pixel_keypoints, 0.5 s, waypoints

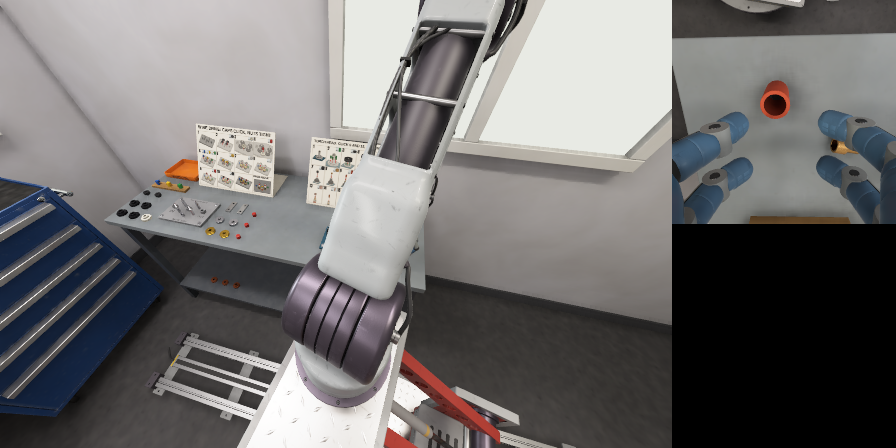R 211 85 779, 0 68 73, -97 -17 16, 48, tips 19 -32 147, 18 32 147, -18 32 147, -18 -32 147. Base. Camera 1518, 0 -69 -72

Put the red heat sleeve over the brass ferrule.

R570507511570544511553539508t500500500i500500500m500500500r500500500 B500500500
